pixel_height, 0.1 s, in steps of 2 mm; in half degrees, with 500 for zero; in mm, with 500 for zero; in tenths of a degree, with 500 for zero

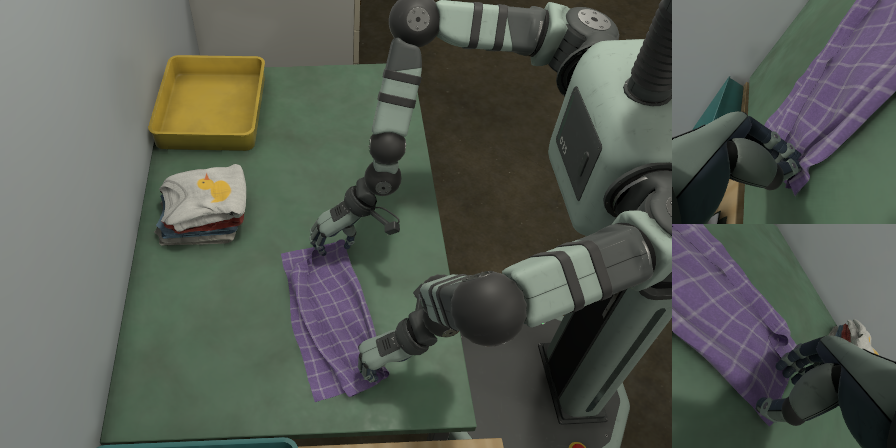R -10 1114 816, -1 100 0, -97 -1 -24, 38, tips 13 14 104, 18 64 105, 3 65 105, -11 65 102. L 59 1125 552, -10 100 -1, 97 10 21, 0, tips 12 -31 104, 18 -40 105, 3 -38 105, -10 -38 102. Base. Camera 1920, -1 79 62, 100 1 0

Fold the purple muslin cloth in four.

R333249399500500500501t500500500i501500500m500500500r500500500 L372367395500500499500t505470484i497518490m502510494r500499500
